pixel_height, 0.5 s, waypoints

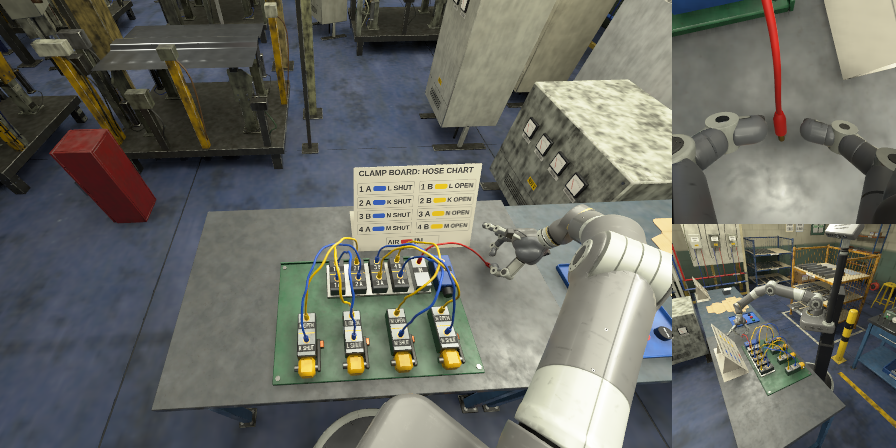R 519 848 518, -45 88 14, 24 -4 97, 28, tips 0 -27 157, 30 125 157, 0 25 160, -30 124 157. Base. Head 39 52. Camera 896, 0 78 62, 100 0 0

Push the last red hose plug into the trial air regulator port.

R486264018501503505501t500500500m500500500r500500500 B500500500 E499500
